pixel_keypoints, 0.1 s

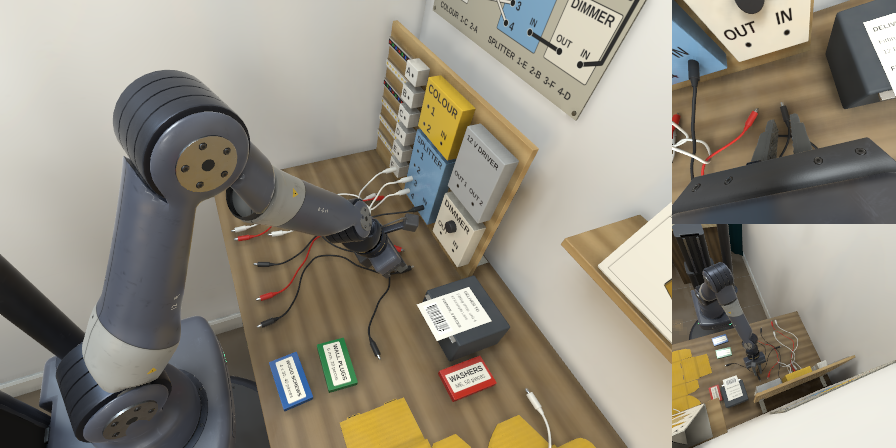R 131 79 818, 51 38 77, 38 71 -59, 20. Base. Camera 719, 2 -65 -76

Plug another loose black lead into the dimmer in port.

R538529510557546509567567510 B500500500
